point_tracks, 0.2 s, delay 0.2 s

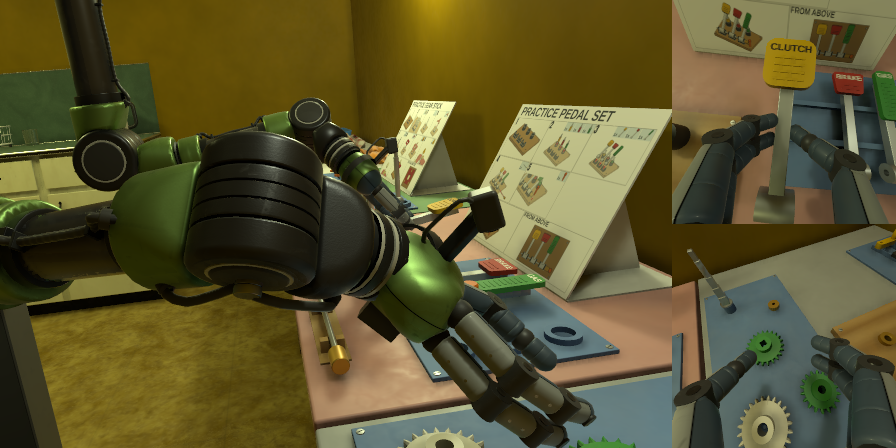R 148 111 361, 80 60 -1, -21 27 -94, 59, tips 0 -39 145, 12 37 146, -12 37 146. L 121 -6 903, 69 67 28, 16 24 -96, 10, tips 0 13 145, 12 -15 146, -12 -14 146. Base. Camera 325, -8 -96 -25
0: (408.9, 278.0, 0.362)
1: (536.7, 352.9, 0.398)
2: (556.7, 416.4, 0.324)
3: (0.000, -0.039, 0.145)
4: (0.012, 0.037, 0.146)
5: (-0.012, 0.037, 0.146)
10: (358.2, 172.0, 0.869)
11: (406.7, 221.9, 0.889)
12: (401.8, 217.8, 0.918)
13: (0.000, 0.013, 0.145)
14: (0.012, -0.015, 0.146)
15: (-0.012, -0.014, 0.146)
base: (0.000, 0.000, 0.000)

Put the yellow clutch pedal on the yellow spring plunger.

0: (408.9, 277.8, 0.362)
1: (536.6, 352.9, 0.398)
2: (556.5, 416.2, 0.324)
4: (0.012, 0.038, 0.146)
5: (-0.012, 0.038, 0.146)
10: (307.5, 165.9, 0.938)
11: (364.9, 195.2, 0.962)
12: (362.3, 193.0, 0.981)
13: (0.000, -0.003, 0.137)
14: (0.012, -0.001, 0.140)
15: (-0.012, -0.001, 0.140)
